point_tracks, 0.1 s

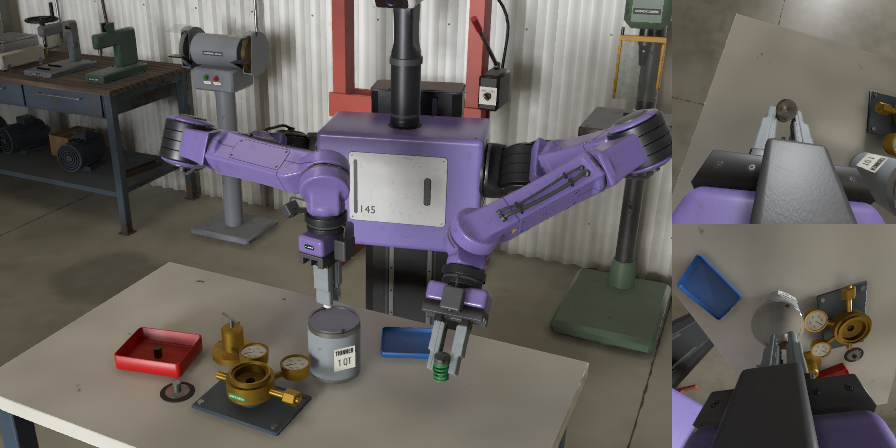R -13 119 1344, 2 92 40, -57 34 -75, 12. L 165 216 1220, -25 94 -24, -91 -15 38, 23. Base. Camera 1607, -2 -92 -39
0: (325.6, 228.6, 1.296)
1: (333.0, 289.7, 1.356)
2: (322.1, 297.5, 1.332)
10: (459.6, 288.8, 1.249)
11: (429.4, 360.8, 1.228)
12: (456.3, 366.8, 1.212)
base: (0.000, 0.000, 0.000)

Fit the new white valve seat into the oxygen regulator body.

0: (286.0, 241.8, 1.259)
1: (292.8, 305.7, 1.314)
2: (285.3, 310.8, 1.299)
10: (459.5, 288.8, 1.249)
11: (436.5, 362.3, 1.224)
12: (449.0, 365.1, 1.216)
